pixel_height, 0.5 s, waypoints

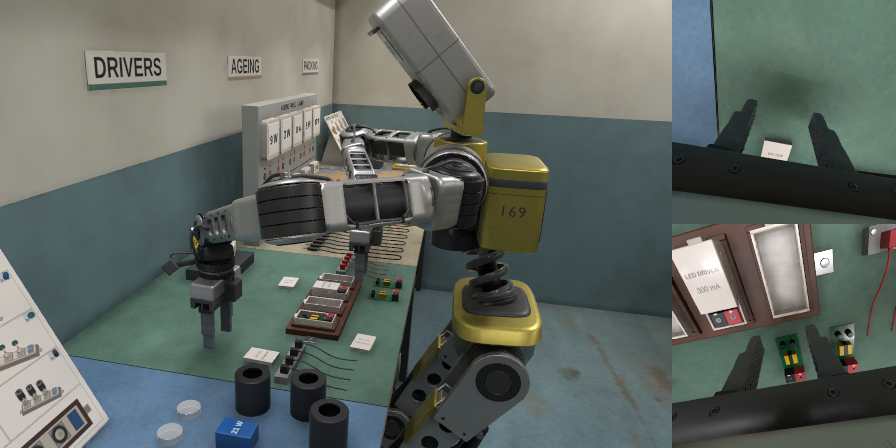R 78 486 1201, 0 100 0, 20 0 98, 47. L -205 503 913, 0 100 0, 27 0 96, 58. Base. Camera 545, 1 29 96, 100 -4 0

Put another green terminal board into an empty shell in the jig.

R360271059500500500500 L218332043500500500500 B421500500
